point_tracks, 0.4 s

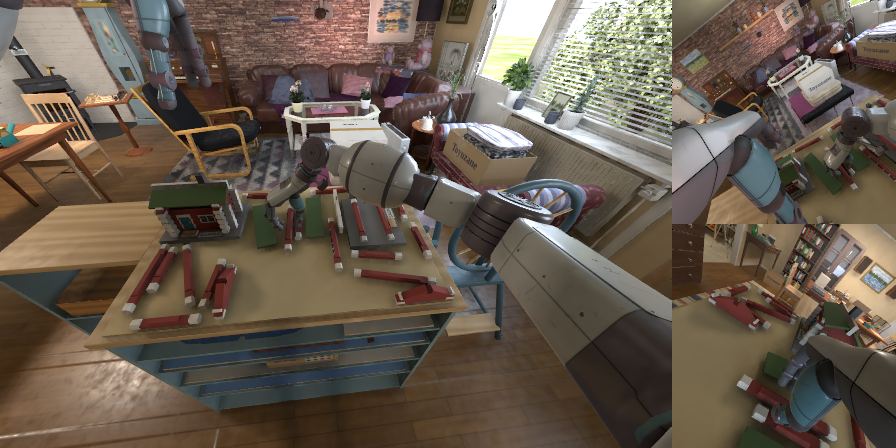R -153 -1 738, 1 74 67, -99 7 -7, 30, tips 22 32 154, 30 83 155, 6 83 155. L -248 -227 378, 0 74 67, 11 67 -74, 119, tips 22 14 152, 30 -130 154, 6 -130 154. Base. Head -6 42. Camera 1415, 0 -74 -67
0: (281.0, 191.3, 0.658)
1: (295.0, 222.1, 0.740)
2: (279.2, 223.2, 0.736)
3: (0.022, 0.032, 0.154)
4: (0.030, 0.083, 0.155)
5: (0.006, 0.083, 0.155)
10: (143.2, -22.0, 0.298)
11: (165.3, 95.2, 0.327)
12: (198.0, 76.1, 0.430)
13: (0.022, 0.014, 0.152)
14: (0.030, -0.130, 0.154)
15: (0.006, -0.130, 0.154)
base: (0.000, 0.000, 0.000)
head: (-0.106, 0.735)

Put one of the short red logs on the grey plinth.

0: (282.1, 192.5, 0.663)
1: (296.0, 222.9, 0.745)
2: (280.1, 224.0, 0.742)
4: (0.030, 0.083, 0.154)
5: (0.006, 0.084, 0.154)
10: (143.3, -21.6, 0.298)
11: (165.4, 95.5, 0.327)
12: (198.1, 76.4, 0.430)
